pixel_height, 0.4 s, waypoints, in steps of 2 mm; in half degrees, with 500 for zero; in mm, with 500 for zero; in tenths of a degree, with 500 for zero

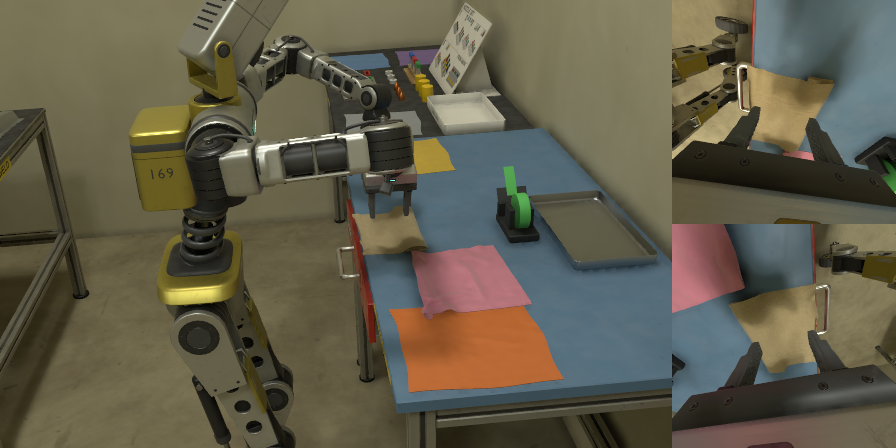R 76 744 1565, -3 96 27, -100 -1 -7, 65. L 66 743 1713, 2 96 -27, 100 0 7, 65. Base. Camera 1713, -3 44 90, 100 6 0

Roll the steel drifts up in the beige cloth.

R390210482502500500500 L380182485499500497500 B500500500
